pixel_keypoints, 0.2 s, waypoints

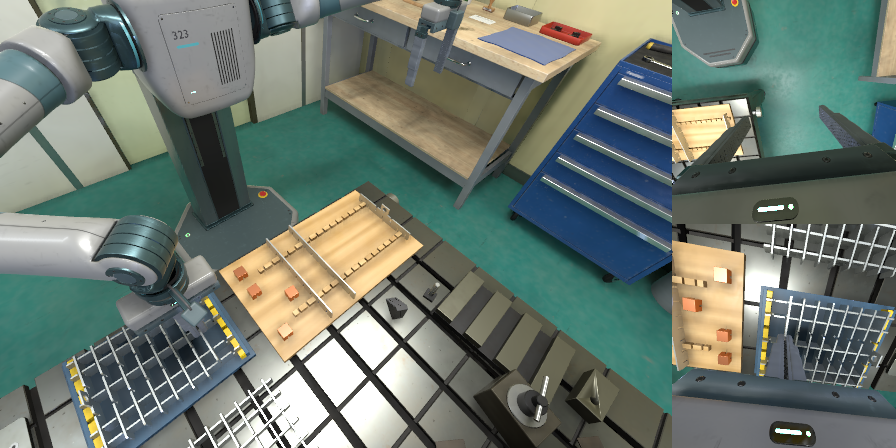R -264 196 570, -8 63 77, -74 48 -47, 3. L 248 -419 836, -8 63 77, 72 -50 48, 128. Base. Camera 662, 8 -63 -77

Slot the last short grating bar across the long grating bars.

R342613509366650505358658510 L602202501602266500571286500 B500500500
